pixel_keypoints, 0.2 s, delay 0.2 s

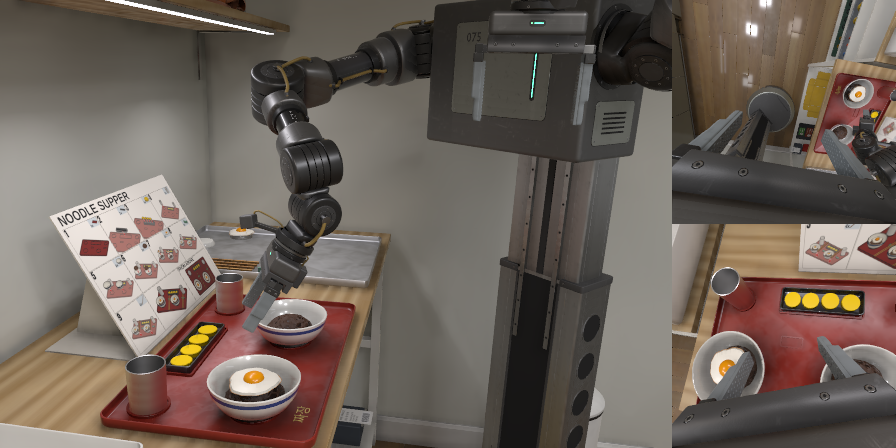R -147 150 973, -53 83 14, -16 -26 95, 90. L 242 -141 721, -2 96 27, -97 -8 22, 110. Base. Camera 1324, 2 -96 -26

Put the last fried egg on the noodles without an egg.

R443518590406611605417579596 L699184499 B500500500
